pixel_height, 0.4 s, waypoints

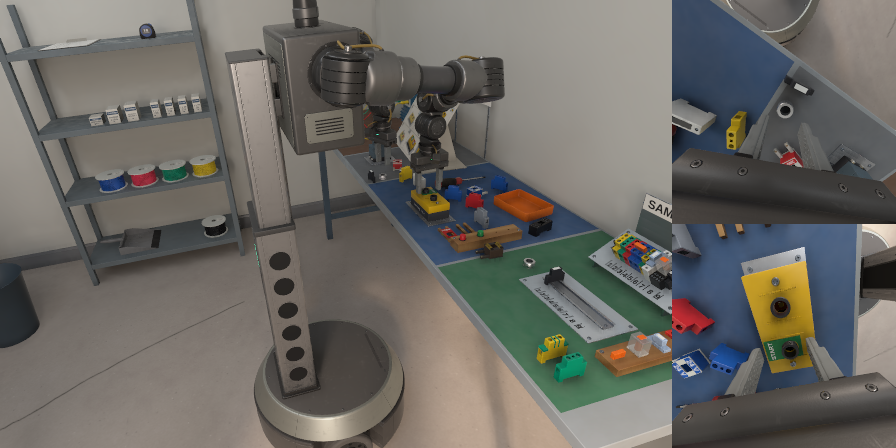R 254 625 1340, 0 100 1, -96 0 -28, 59. L 131 622 1610, 0 100 0, -57 0 82, 41. Base. Camera 698, -4 48 88, 100 8 0

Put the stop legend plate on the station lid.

R434186099500447500500 L382159076 B500500500
